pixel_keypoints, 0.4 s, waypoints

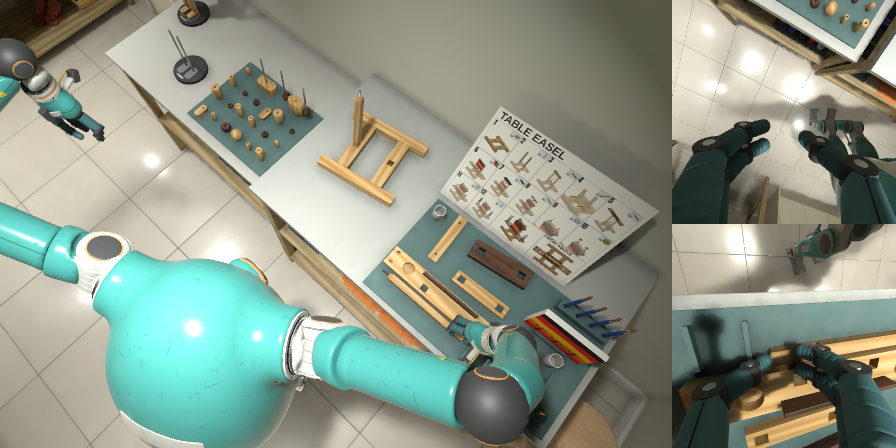R 318 282 1022, -16 19 97, -72 -70 2, 24, tips 0 -21 145, 12 20 147, -12 20 147. L -581 -213 951, 2 36 93, 95 30 -13, 30, tips 0 25 146, 12 -23 147, -12 -23 147. Base. Camera 1102, -2 -36 -93

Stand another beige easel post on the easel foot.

R612626525600635522585614522t500501500i500500500m500500500 L221315500263367501246360500t500501500i500500500m500500500 B500500500
